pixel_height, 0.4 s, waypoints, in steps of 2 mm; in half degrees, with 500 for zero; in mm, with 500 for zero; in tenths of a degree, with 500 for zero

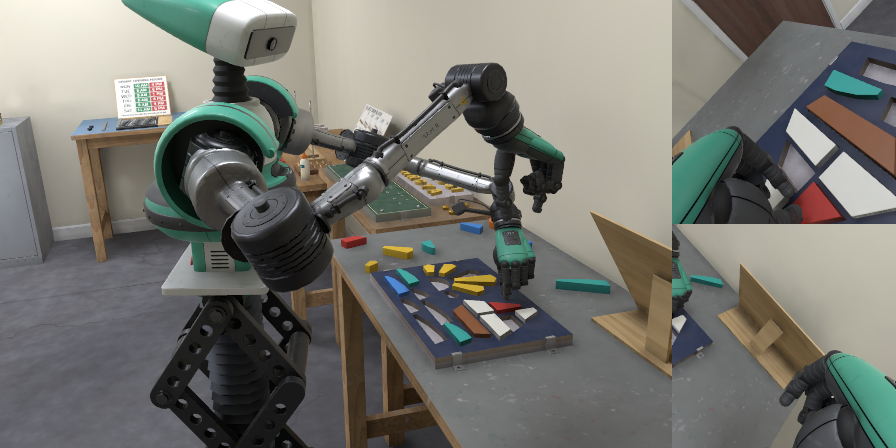R 262 303 934, 1 100 0, 88 -1 48, 27, tips 15 18 125, 15 76 126, 7 44 74, -10 40 66, -21 39 60. L 338 614 1305, 0 100 -1, -1 1 100, 0, tips 15 -35 124, 16 -58 125, 6 -44 74, -10 -41 66, -21 -39 60. Base. Camera 1522, -2 32 95, 100 5 0

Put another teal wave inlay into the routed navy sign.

R521206610500500500501t500500500m500500500r500500500l500500500 L505282465500500500501t500500500i500500501m500500499r500500500l500500500 B500500500
